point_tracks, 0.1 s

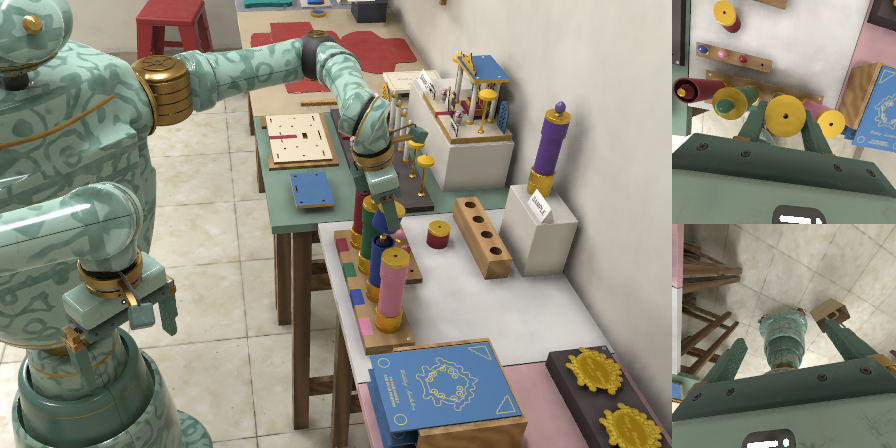R -260 159 849, -4 79 61, -66 44 -61, 110. L 96 -17 1203, 24 74 63, 17 61 -78, 46. Base. Camera 941, 4 -79 -61
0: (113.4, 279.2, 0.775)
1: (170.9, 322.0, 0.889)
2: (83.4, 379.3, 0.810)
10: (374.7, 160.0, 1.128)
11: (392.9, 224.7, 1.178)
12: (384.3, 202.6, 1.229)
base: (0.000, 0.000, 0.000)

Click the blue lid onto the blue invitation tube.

0: (113.5, 279.2, 0.776)
1: (171.0, 321.9, 0.889)
2: (83.4, 379.2, 0.810)
10: (374.7, 160.7, 1.130)
11: (392.3, 223.8, 1.183)
12: (384.9, 204.8, 1.227)
